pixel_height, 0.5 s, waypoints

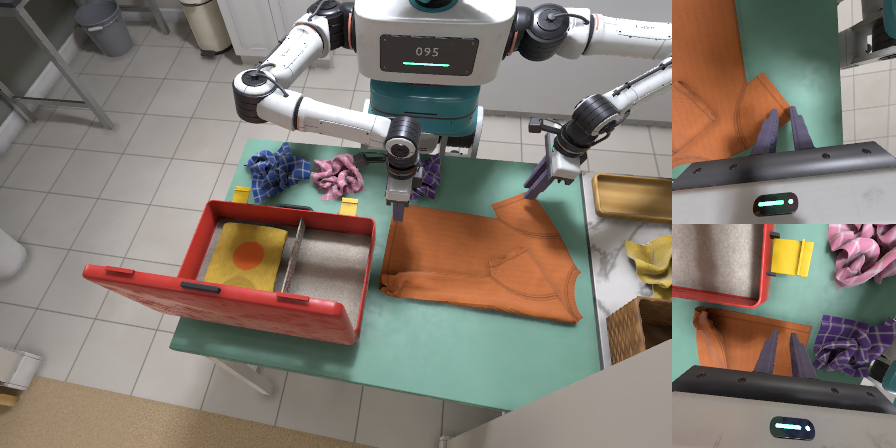R 70 869 537, 0 100 -1, 19 1 98, 22. L 395 890 593, -17 99 3, 19 1 98, 22. Base. Camera 932, -8 86 50, 100 9 0

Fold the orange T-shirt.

R400201033501500500500 L528190033500500499500 B500500500
